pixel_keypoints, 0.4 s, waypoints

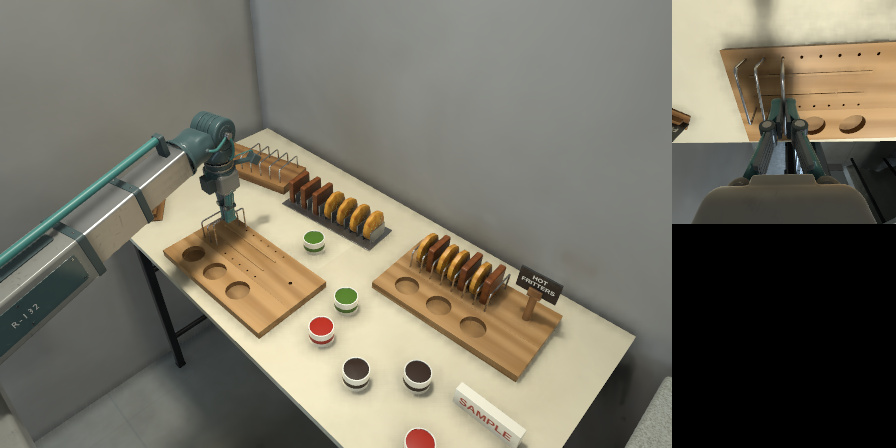R -257 -22 1193, 0 76 65, 72 45 -52, 3. Base. Camera 1636, 0 -76 -65

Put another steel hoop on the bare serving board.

R385426503390486502394490505 B500500500
